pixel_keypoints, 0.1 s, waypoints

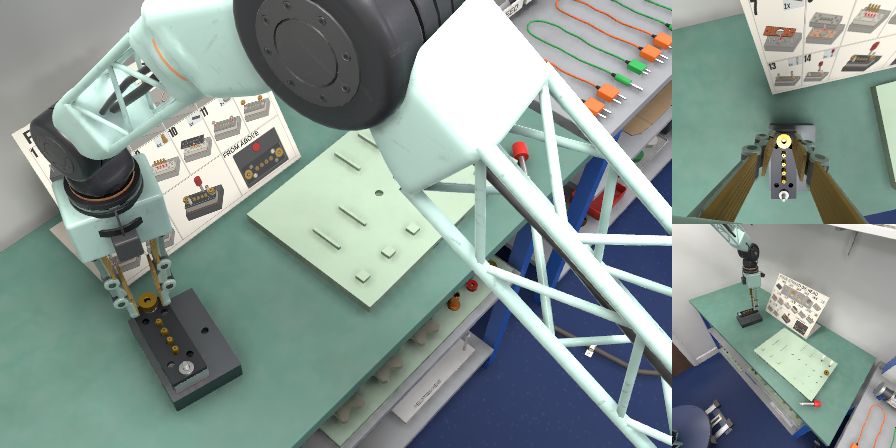R -278 102 1101, 0 61 79, 90 -34 27, 35. Camera 1041, 0 -61 -79

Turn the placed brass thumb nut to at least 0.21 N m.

R292530499303606504317599496
